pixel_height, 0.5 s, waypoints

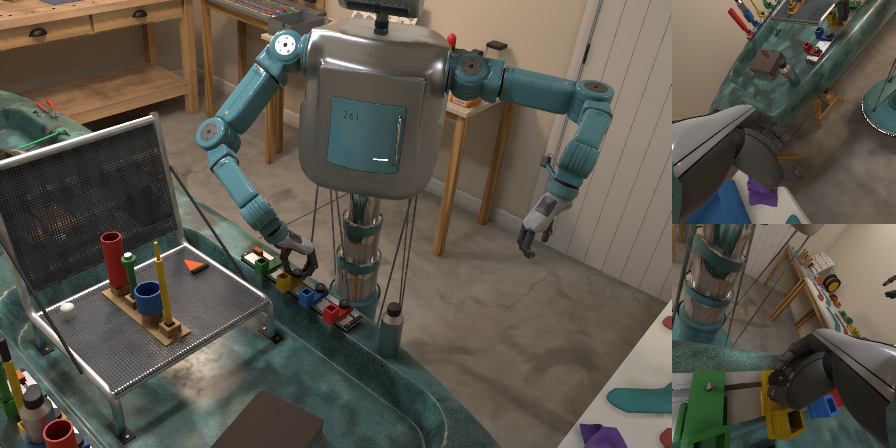R -34 1037 1317, -1 100 0, 99 1 12, 20, tips 15 27 124, 24 63 125, 6 63 125. L 519 818 1187, 25 95 19, 76 -31 58, 40, tips 15 -19 124, 24 -74 125, 6 -74 126. Base. Camera 1066, 4 55 83, 100 -6 0

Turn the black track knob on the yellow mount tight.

R297270029500621499485t501507499i500495499m500494498 L536243248500501500499t500499500i500500500m500501500
